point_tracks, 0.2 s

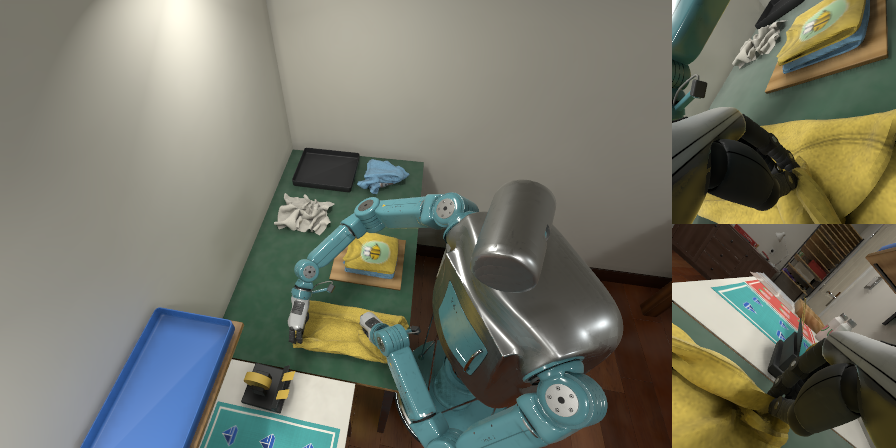R -118 367 1192, -4 84 54, -29 51 -81, 0, tips 15 47 122, 22 55 125, 5 53 124. L 113 348 1171, 6 62 78, 55 64 -54, 0, tips 15 -49 121, 23 -57 126, 5 -48 121. Base. Camera 1195, -5 -62 -78
0: (298.2, 310.4, 1.127)
1: (299.7, 334.5, 1.200)
2: (297.4, 339.2, 1.184)
3: (0.015, 0.047, 0.122)
4: (0.022, 0.055, 0.125)
5: (0.005, 0.053, 0.124)
10: (371.4, 316.8, 1.077)
11: (372.5, 335.3, 1.165)
12: (368.7, 330.2, 1.176)
13: (0.015, -0.049, 0.121)
14: (0.023, -0.057, 0.126)
15: (0.005, -0.048, 0.121)
base: (0.000, 0.000, 0.000)

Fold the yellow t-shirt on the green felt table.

0: (300.1, 305.8, 1.143)
1: (300.3, 332.0, 1.209)
2: (298.1, 336.3, 1.192)
3: (0.020, 0.072, 0.107)
4: (0.020, 0.033, 0.114)
5: (0.005, 0.044, 0.119)
10: (373.5, 312.9, 1.089)
11: (374.2, 331.6, 1.177)
12: (370.9, 326.4, 1.189)
13: (0.020, -0.073, 0.107)
14: (0.019, -0.032, 0.114)
15: (0.004, -0.045, 0.120)
